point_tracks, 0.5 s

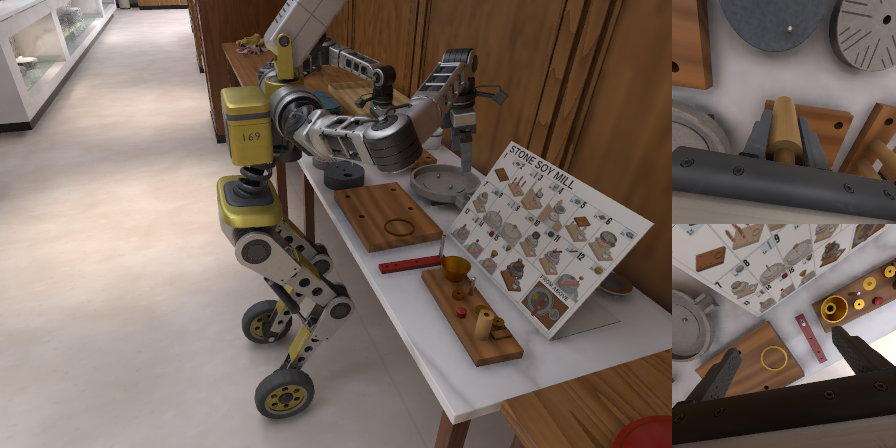R 292 -159 1023, 17 83 53, -5 54 -84, 110. L 150 -297 1510, -1 84 55, -24 -53 81, 29. Base. Camera 697, 1 -84 -54
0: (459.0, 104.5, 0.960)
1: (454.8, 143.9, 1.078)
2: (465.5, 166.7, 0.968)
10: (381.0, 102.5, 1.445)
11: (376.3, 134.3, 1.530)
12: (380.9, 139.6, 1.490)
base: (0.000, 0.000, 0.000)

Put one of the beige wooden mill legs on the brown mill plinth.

0: (459.0, 104.7, 0.960)
1: (454.8, 144.1, 1.078)
2: (465.5, 166.9, 0.968)
10: (393.3, 119.4, 1.340)
11: (390.2, 154.4, 1.413)
12: (390.2, 157.0, 1.396)
